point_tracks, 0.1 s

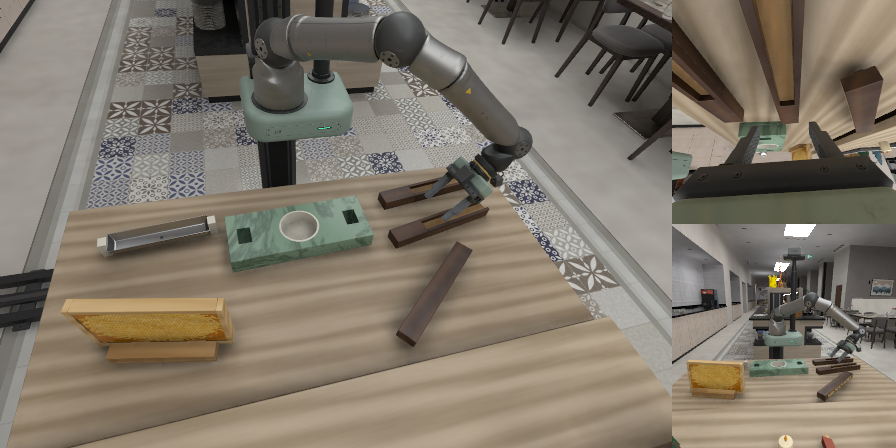R 261 -48 919, -70 63 33, 40 73 -55, 70. Camera 747, 8 -63 -77
0: (476.4, 172.1, 0.879)
1: (427.8, 192.0, 0.944)
2: (447.4, 216.8, 0.895)

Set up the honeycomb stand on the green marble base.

0: (479.3, 174.5, 0.890)
1: (431.2, 195.0, 0.952)
2: (451.8, 219.4, 0.903)
